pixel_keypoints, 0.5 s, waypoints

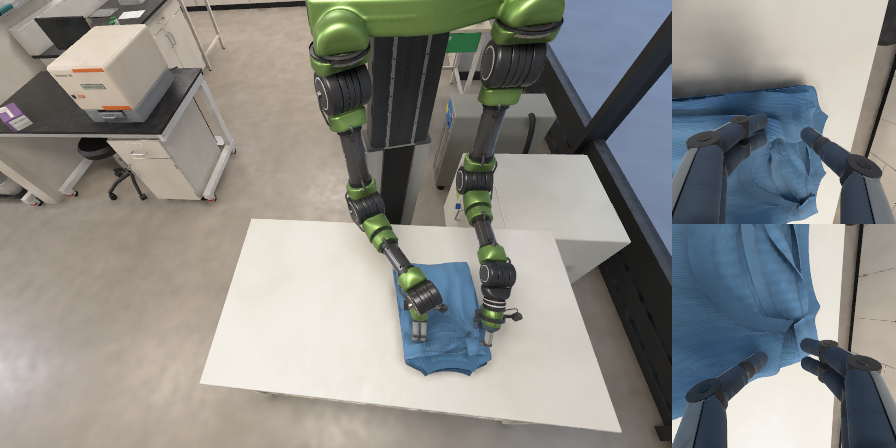R 268 352 993, 9 85 52, -11 53 -84, 35, tips 0 -27 145, 12 26 146, -12 26 147. L 471 354 972, 8 72 69, -19 69 -70, 36, tips 0 27 146, 12 -26 146, -12 -26 147. Base. Camera 1960, -8 -56 -83

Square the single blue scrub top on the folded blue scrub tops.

R581636495577648516578675518t500500500i500500500m500500500 L651639515641676522639646523t500500500i500500500m500500500 B500500500
